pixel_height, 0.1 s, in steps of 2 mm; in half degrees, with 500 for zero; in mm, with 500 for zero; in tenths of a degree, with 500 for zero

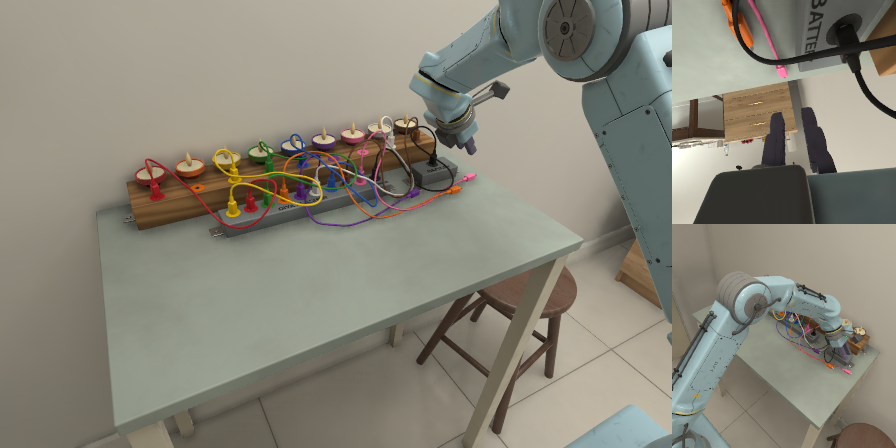R 275 368 762, 51 79 35, -53 -3 85, 18. Base. Camera 1244, 1 60 80, 100 -2 0

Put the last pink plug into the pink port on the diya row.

R467155429500494495500 B500500500
